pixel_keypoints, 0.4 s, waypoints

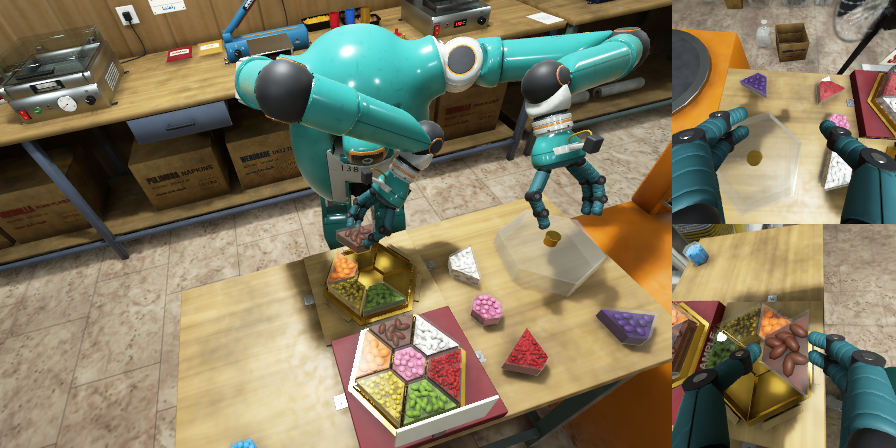R 57 19 770, -51 80 33, -38 -55 74, 51, tips 0 -34 145, 12 34 147, -12 34 147. L 419 -19 633, 24 96 11, -96 26 -12, 79, tips 0 49 145, 12 -48 146, -12 -48 146. Camera 683, -9 -68 -72

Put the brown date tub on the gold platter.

R557462519532537530521514514t500509498i500493499m500492499 L717386500704494500754472501t500500500i500500500m500500500
